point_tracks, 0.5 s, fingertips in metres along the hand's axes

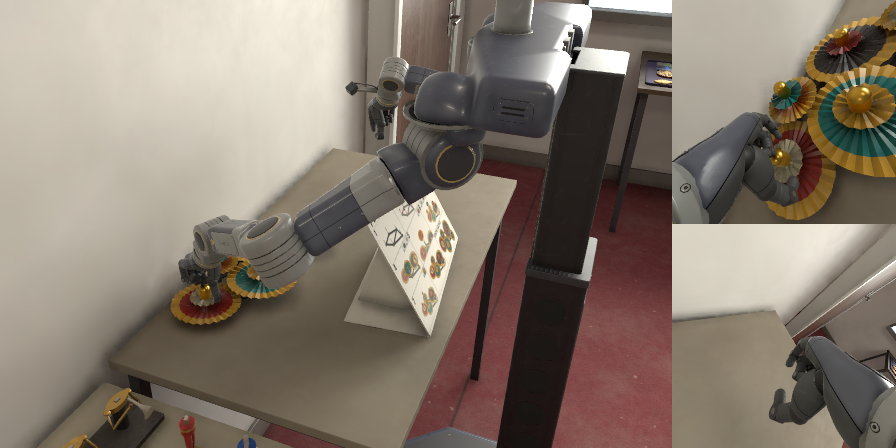R 111 -244 1875, 0 87 49, -16 -49 86, 22, tips 17 21 106, 17 73 107, 7 43 74, -10 40 66, -21 39 60. L -280 149 1501, 0 86 50, 53 42 -73, 42, tips 14 -8 116, 15 -86 117, 6 -43 74, -10 -40 66, -21 -39 60. Base. Camera 1735, 0 -86 -50
0: (376.4, 93.3, 1.816)
1: (376.7, 137.8, 1.857)
2: (373.6, 132.1, 1.894)
3 thumb: (0.017, 0.021, 0.106)
4 index: (0.017, 0.073, 0.107)
5 middle: (0.007, 0.043, 0.074)
6 ring: (-0.010, 0.040, 0.066)
7 little: (-0.021, 0.039, 0.060)
10: (203.4, 244.1, 1.441)
11: (214.4, 296.9, 1.479)
12: (203.3, 283.1, 1.524)
13 thumb: (0.014, -0.008, 0.116)
14 index: (0.015, -0.086, 0.117)
15 middle: (0.006, -0.043, 0.074)
16 ring: (-0.010, -0.040, 0.066)
17 little: (-0.021, -0.039, 0.060)
base: (0.000, 0.000, 0.000)

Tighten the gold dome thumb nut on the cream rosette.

0: (376.2, 93.3, 1.816)
1: (376.6, 137.9, 1.857)
2: (373.5, 132.2, 1.894)
5 middle: (0.007, 0.044, 0.073)
10: (197.3, 227.6, 1.377)
11: (209.5, 282.8, 1.416)
12: (196.8, 269.7, 1.458)
13 thumb: (0.015, -0.008, 0.116)
14 index: (0.015, -0.085, 0.117)
16 ring: (-0.010, -0.041, 0.066)
